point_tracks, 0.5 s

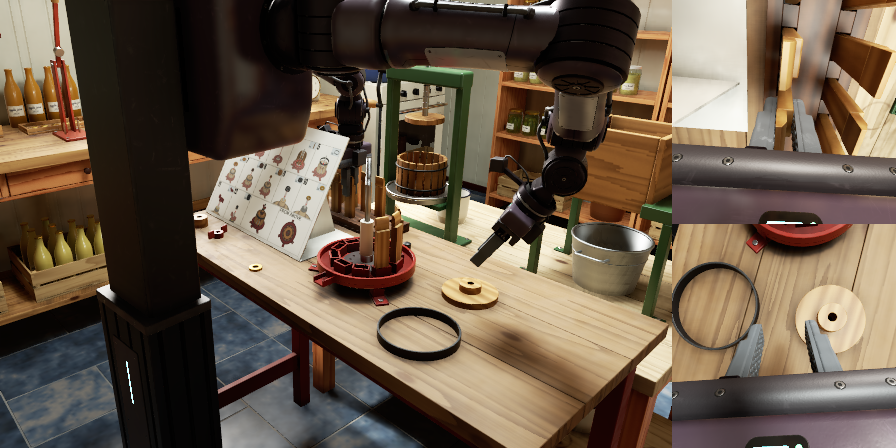R 265 54 1024, -50 67 56, 48 -32 82, 39. L 35 -87 1461, 0 92 38, 74 -26 62, 13. Base. Camera 564, 1 -93 -38
0: (526.4, 207.4, 0.958)
1: (476.7, 258.8, 1.000)
2: (485.5, 246.7, 1.049)
10: (349.2, 144.0, 1.415)
11: (353.4, 188.0, 1.472)
12: (344.0, 190.8, 1.451)
base: (0.000, 0.000, 0.000)

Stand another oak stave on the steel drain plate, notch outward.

0: (526.4, 207.3, 0.958)
1: (476.7, 258.7, 1.000)
2: (485.4, 246.7, 1.048)
10: (352.6, 107.1, 1.375)
11: (355.1, 154.4, 1.426)
12: (348.5, 155.6, 1.415)
